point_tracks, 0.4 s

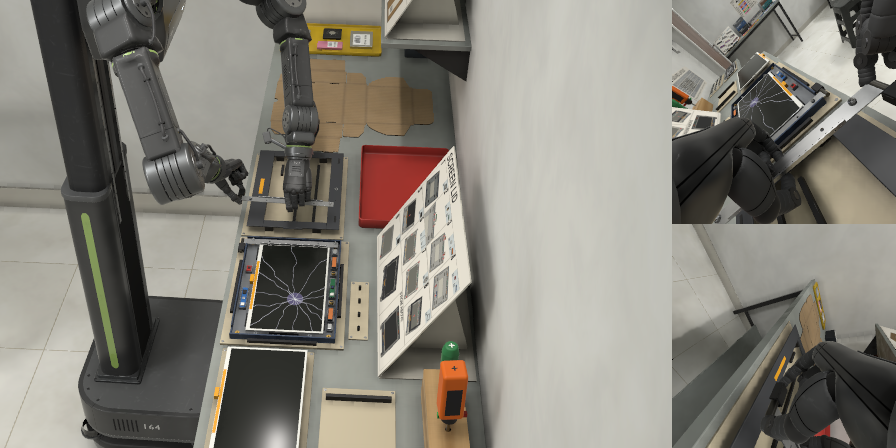R -224 -72 2083, 48 68 55, 6 -65 75, 23, tips 12 14 104, 13 62 105, 5 38 53, -8 36 47, -18 35 43. L -103 -39 2080, -2 77 63, 6 -63 77, 3, tips 15 -28 91, 15 -51 91, 5 -36 63, -8 -34 56, -18 -33 50. Base. Camera 1340, 2 -77 -64
0: (209.5, 154.7, 2.017)
1: (237.3, 197.8, 2.067)
2: (239.8, 186.1, 2.099)
3: (0.012, 0.014, 0.104)
4: (0.013, 0.062, 0.105)
5: (0.005, 0.038, 0.053)
6: (-0.008, 0.036, 0.047)
7: (-0.018, 0.035, 0.043)
10: (290.0, 163.8, 2.004)
11: (291.1, 203.0, 2.089)
12: (290.2, 209.1, 2.071)
13: (0.015, -0.028, 0.091)
14: (0.015, -0.051, 0.091)
15: (0.005, -0.036, 0.063)
16: (-0.008, -0.034, 0.056)
17: (-0.018, -0.033, 0.050)
base: (0.000, 0.000, 0.000)

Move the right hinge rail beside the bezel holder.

0: (209.1, 155.9, 2.014)
1: (237.5, 196.8, 2.070)
2: (239.1, 189.2, 2.091)
3: (0.013, 0.038, 0.098)
4: (0.016, 0.039, 0.098)
6: (-0.009, 0.036, 0.047)
10: (289.8, 165.1, 2.001)
11: (290.9, 204.0, 2.086)
12: (290.0, 210.2, 2.068)
13: (0.015, -0.028, 0.090)
base: (0.000, -0.001, 0.000)
